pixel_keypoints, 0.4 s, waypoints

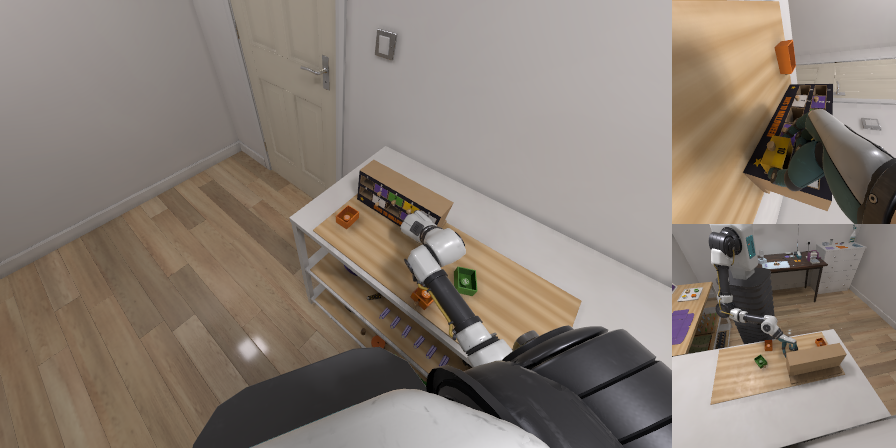R 262 23 836, 46 5 88, -74 -52 42, 30, tips 15 15 124, 15 76 126, 7 45 63, -10 43 56, -22 42 50. Base. Camera 745, 0 -62 -78

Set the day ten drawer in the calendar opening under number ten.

R573507500589516497573502502t500497500i500503500m500500501r500499500l500500500 B500500500
